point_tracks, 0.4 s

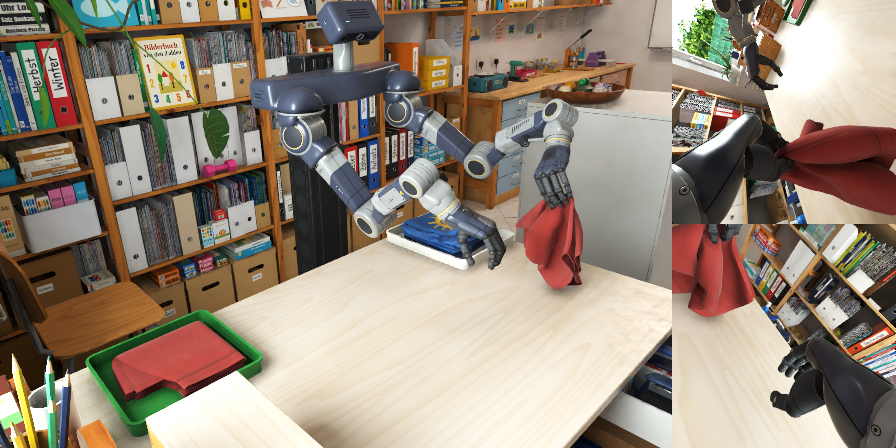R 329 81 1162, 18 92 34, 92 -4 -39, 30, tips 15 24 124, 21 69 125, 4 69 126, -13 70 122, -28 71 109. L 556 -55 1302, 31 95 6, 75 -29 60, 0, tips 16 -38 125, 22 -53 126, 3 -50 125, -13 -47 121, -27 -49 109. Base. Camera 717, -5 -92 -38
0: (475.9, 209.3, 1.121)
1: (469.2, 258.9, 1.172)
2: (492.1, 258.7, 1.153)
3: (0.015, 0.024, 0.124)
4: (0.021, 0.069, 0.125)
5: (0.004, 0.069, 0.126)
6: (-0.013, 0.070, 0.122)
7: (-0.028, 0.071, 0.109)
10: (541.2, 155.9, 1.295)
11: (556.7, 200.3, 1.308)
12: (552.8, 202.3, 1.296)
13: (0.016, -0.038, 0.125)
14: (0.022, -0.053, 0.126)
15: (0.003, -0.050, 0.125)
16: (-0.013, -0.047, 0.121)
17: (-0.027, -0.049, 0.109)
base: (0.000, 0.000, 0.000)

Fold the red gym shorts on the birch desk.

0: (475.9, 209.3, 1.121)
1: (469.3, 258.9, 1.172)
2: (492.0, 258.6, 1.153)
5: (0.004, 0.070, 0.126)
7: (-0.028, 0.072, 0.109)
10: (534.0, 141.6, 1.280)
11: (549.7, 186.6, 1.294)
12: (545.6, 188.6, 1.282)
13: (0.019, -0.073, 0.107)
14: (0.019, -0.031, 0.116)
15: (0.004, -0.042, 0.120)
16: (-0.013, -0.046, 0.121)
